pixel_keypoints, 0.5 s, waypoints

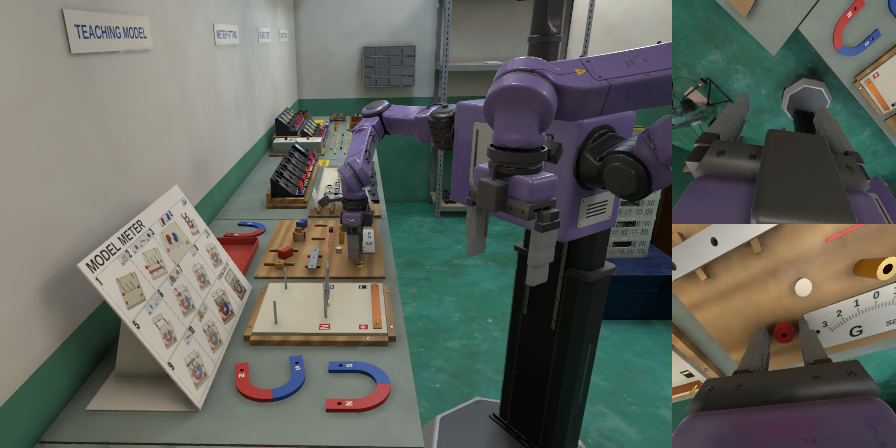R 52 74 1324, 3 94 35, 22 -35 91, 42. L 224 47 657, 2 94 35, -49 -30 82, 94. Base. Camera 558, -2 -94 -35

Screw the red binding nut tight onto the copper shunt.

R518473499517541508519533490 L676420500 B500500500
